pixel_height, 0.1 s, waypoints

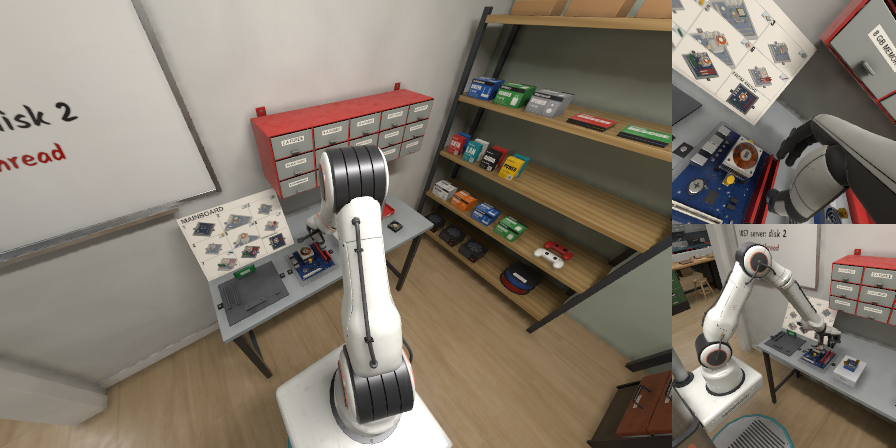R -78 781 688, 10 99 7, -45 -2 89, 53, tips 22 29 177, 34 104 178, 9 103 178, -14 57 94, -30 56 85. Base. Camera 880, 0 70 72, 100 0 0

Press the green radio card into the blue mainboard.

R300245099493497518485t500505500i500492500m500493500r500500500l500500500 B500499500
